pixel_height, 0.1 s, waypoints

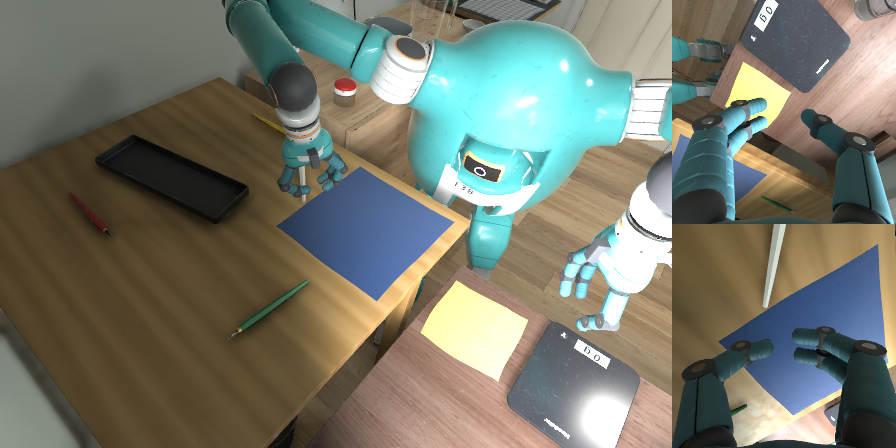R -6 563 614, 17 98 11, 91 -20 38, 19, tips 0 -19 130, 12 16 131, -12 17 131. L 379 505 331, 0 100 1, -11 1 -99, 37, tips 0 28 146, 12 -26 147, -12 -26 147. Base. Camera 622, 4 73 68, 100 -6 0

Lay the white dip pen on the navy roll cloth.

R295163047501529501506t500497500i500505500m500503500 L578303118500501501499t500499499i500500500m500500500 B500500500
